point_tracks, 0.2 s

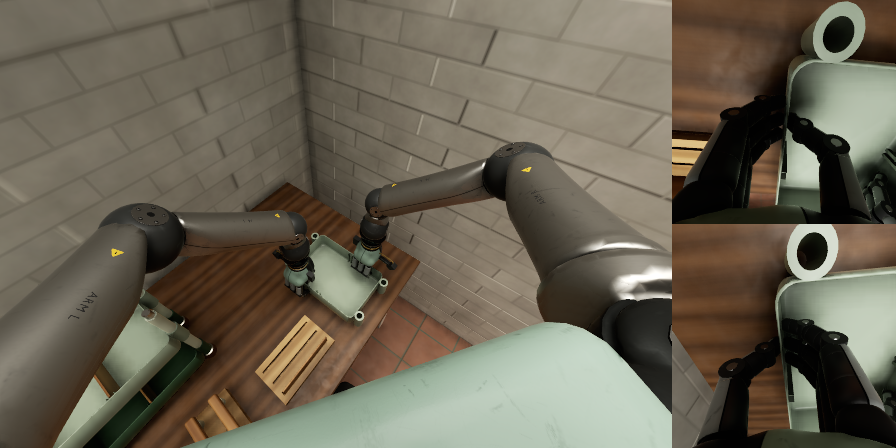R 100 146 877, -1 61 79, -62 61 -48, 0, tips 0 -8 144, 23 6 146, 0 6 146, -23 6 146. L -106 197 841, -1 61 79, 61 -62 48, 0, tips 0 8 144, 23 -5 146, 0 -5 146, -23 -6 146. Base. Camera 830, 0 -61 -79
0: (368.7, 247.3, 0.782)
1: (366.2, 264.1, 0.882)
2: (362.8, 268.3, 0.872)
3: (0.000, -0.008, 0.144)
4: (0.023, 0.006, 0.146)
5: (0.000, 0.006, 0.146)
6: (-0.023, 0.006, 0.146)
10: (298.2, 266.3, 0.745)
11: (304.2, 281.7, 0.845)
12: (300.0, 286.3, 0.836)
13: (0.000, 0.008, 0.144)
14: (0.023, -0.005, 0.146)
15: (0.000, -0.005, 0.146)
16: (-0.023, -0.006, 0.146)
base: (0.000, 0.000, 0.000)

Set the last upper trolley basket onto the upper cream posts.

0: (370.1, 240.2, 0.751)
1: (367.6, 258.5, 0.851)
2: (364.0, 262.8, 0.842)
3: (0.000, 0.029, 0.114)
4: (0.023, -0.018, 0.133)
5: (0.000, -0.018, 0.133)
6: (-0.023, -0.019, 0.133)
10: (296.5, 259.8, 0.713)
11: (303.0, 276.6, 0.814)
12: (298.6, 281.3, 0.804)
13: (0.000, -0.030, 0.113)
14: (0.023, 0.016, 0.134)
15: (0.000, 0.015, 0.134)
16: (-0.023, 0.018, 0.133)
